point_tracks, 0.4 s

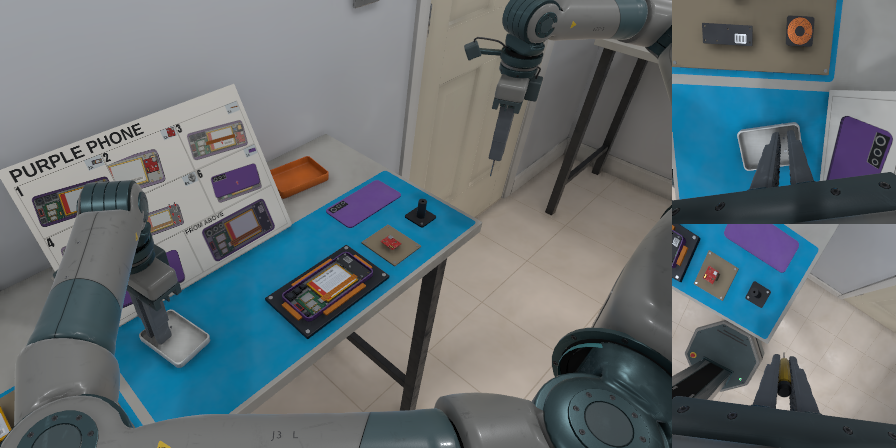R 319 -145 999, 0 75 66, 41 -60 69, 14. L -290 175 824, -1 75 66, -82 -39 43, 12. Base. Camera 1545, 0 -75 -66
0: (510.4, 93.9, 0.920)
1: (494.6, 154.1, 0.987)
2: (497.8, 145.5, 1.011)
10: (139.1, 280.2, 0.745)
11: (150.7, 325.4, 0.831)
12: (163.9, 334.8, 0.818)
base: (0.000, 0.000, 0.000)

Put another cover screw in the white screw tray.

0: (510.4, 93.9, 0.920)
1: (495.3, 152.3, 0.992)
2: (497.1, 147.2, 1.006)
10: (160.9, 261.5, 0.738)
11: (171.3, 309.3, 0.823)
12: (183.2, 317.9, 0.810)
